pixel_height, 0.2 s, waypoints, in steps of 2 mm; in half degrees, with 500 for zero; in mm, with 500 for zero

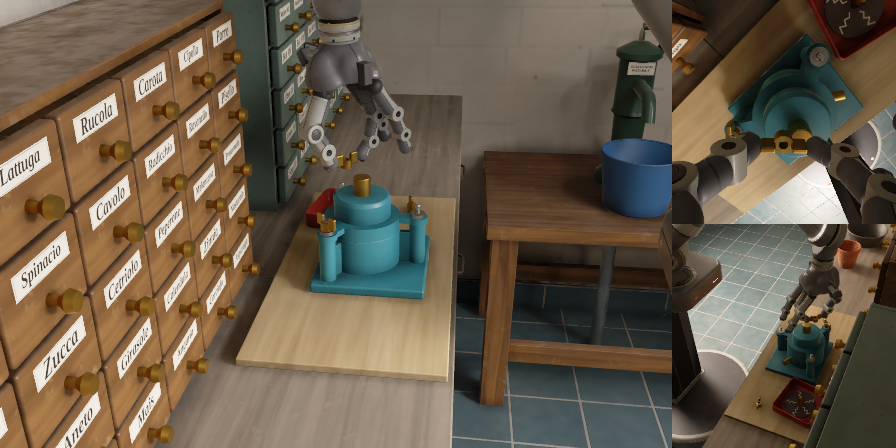R 7 396 1095, 4 100 2, 81 -4 58, 37, tips 0 -32 176, 30 100 174, 0 29 178, -30 94 177. Camera 1453, -1 43 90, 100 2 0

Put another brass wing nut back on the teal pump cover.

R339146523500501501485t500507498i500497501m500490497r500500500
